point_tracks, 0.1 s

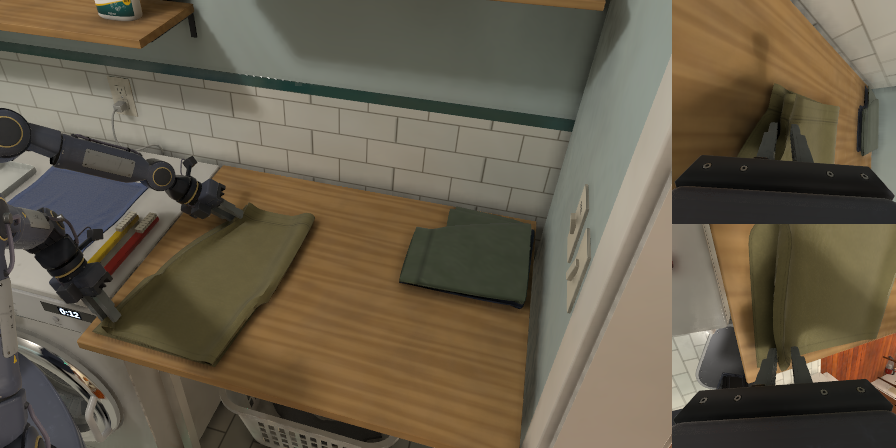R -465 187 1173, 39 78 49, 87 -14 -47, 19. L -252 -22 1429, 68 40 61, 73 -35 -58, 18. Base. Camera 927, -1 -77 -64
0: (72.1, 270.8, 1.114)
1: (101.3, 314.9, 1.182)
2: (114.6, 313.7, 1.164)
10: (193.6, 193.4, 1.356)
11: (238.6, 211.5, 1.418)
12: (229.0, 217.0, 1.440)
base: (0.000, 0.000, 0.000)

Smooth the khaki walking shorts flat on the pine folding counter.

0: (71.3, 269.9, 1.113)
1: (98.3, 314.1, 1.184)
2: (114.5, 312.9, 1.162)
10: (192.0, 192.1, 1.356)
11: (238.1, 209.6, 1.415)
12: (226.3, 216.5, 1.442)
